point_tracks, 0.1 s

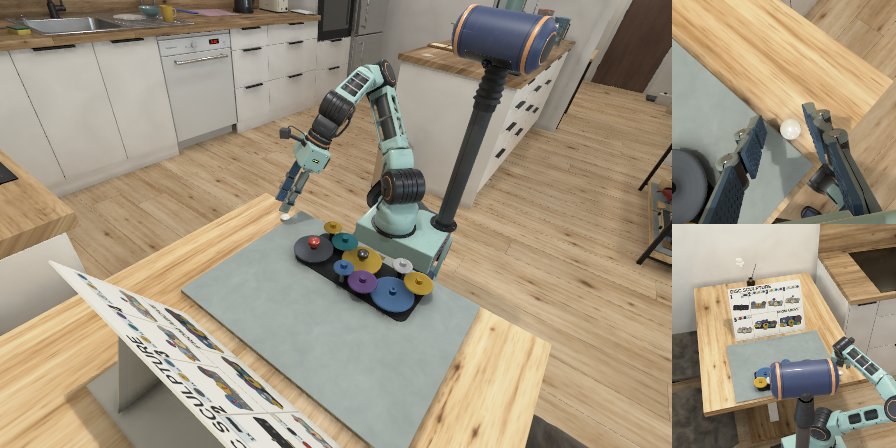R -142 -67 954, -51 76 40, -31 -59 74, 45. Base. Camera 1372, 9 -79 -61
0: (304.1, 162.2, 0.906)
1: (285.9, 205.1, 0.929)
2: (281.1, 192.3, 0.978)
base: (0.000, 0.000, 0.000)

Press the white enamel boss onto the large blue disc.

0: (303.9, 163.8, 0.900)
1: (283.9, 205.6, 0.928)
2: (282.5, 192.6, 0.979)
